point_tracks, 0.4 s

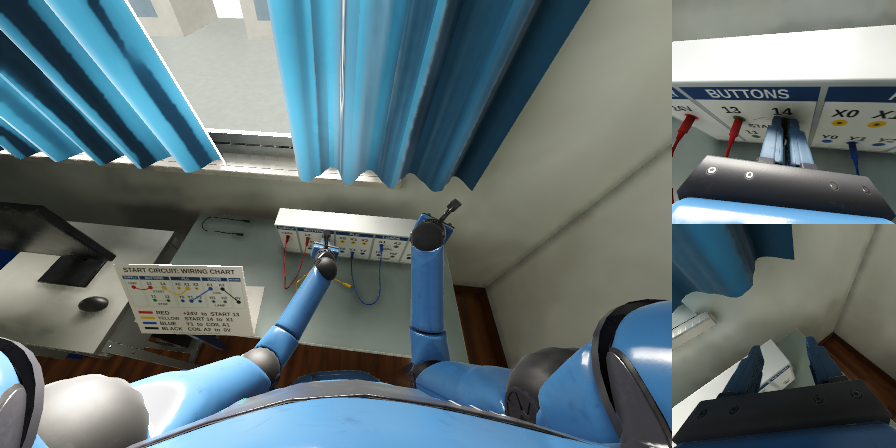R 331 -5 755, 49 -17 86, 80 47 -36, 60. L -47 75 944, -6 -30 95, 96 25 14, 10. Base. Camera 940, 0 -61 -79
0: (431.7, 228.5, 0.652)
1: (424.9, 216.0, 0.770)
2: (448.5, 227.5, 0.740)
10: (323.9, 254.3, 0.830)
11: (327.1, 242.4, 0.946)
12: (319.9, 240.7, 0.942)
base: (0.000, 0.000, 0.000)

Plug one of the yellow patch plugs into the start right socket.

0: (431.8, 228.7, 0.652)
1: (425.0, 216.0, 0.769)
2: (448.6, 227.6, 0.740)
10: (323.9, 254.7, 0.828)
11: (329.5, 243.2, 0.945)
12: (317.5, 240.3, 0.938)
